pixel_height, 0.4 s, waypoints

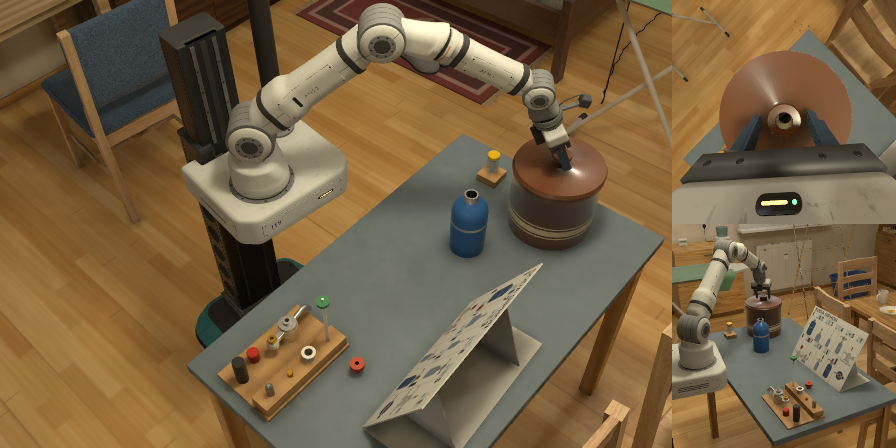R 461 1229 1307, 38 92 3, 11 -1 -99, 65. Base. Camera 1467, -5 74 67, 100 6 0

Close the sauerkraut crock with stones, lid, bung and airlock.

R557149261500500500500
